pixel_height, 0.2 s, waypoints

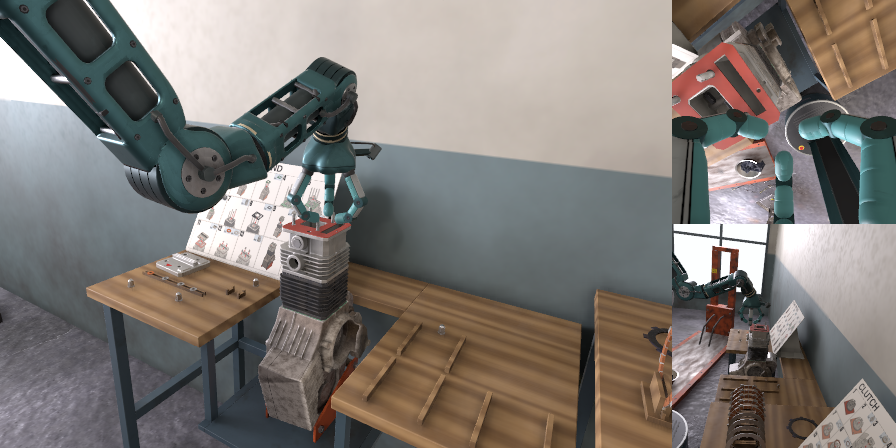R -5 237 726, 1 100 1, -3 1 -100, 34, tips 0 -26 137, 22 12 136, -22 12 136. Base. Camera 485, 1 32 95, 100 -4 0

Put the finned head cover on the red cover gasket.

R329212267500500500501t500500500i500501500m500500500 B500500500
